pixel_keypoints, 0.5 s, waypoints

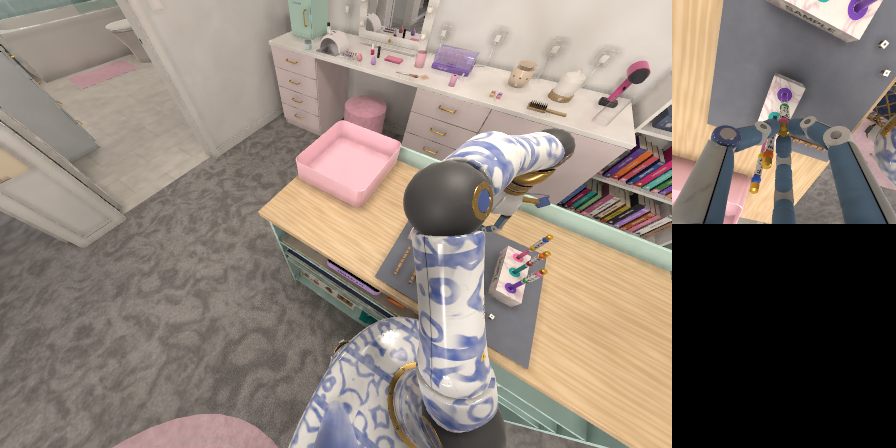R 401 -4 635, 0 55 84, -67 62 -40, 10, tips 0 -14 146, 12 6 146, -10 5 146. Base. Camera 716, 0 -56 -83

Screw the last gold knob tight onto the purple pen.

R665456501642491503636503498t500497500i503501500m498501500 B500500500
